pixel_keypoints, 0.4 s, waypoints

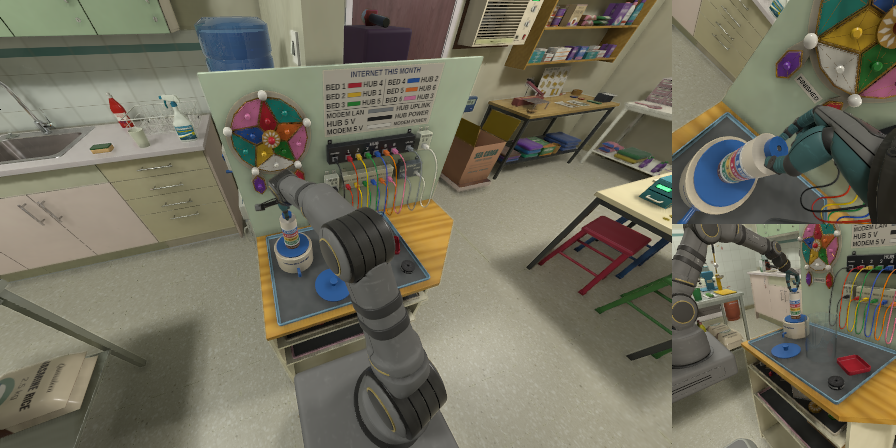R -168 -36 763, 0 70 72, -27 -69 67, 16, tips 14 20 105, 13 60 105, 6 37 62. Base. Head -18 44. Camera 766, 0 -72 -69

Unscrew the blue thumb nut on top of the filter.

R447437500454482512448480486t500515497i501489497m500500495 B500500500 E501500
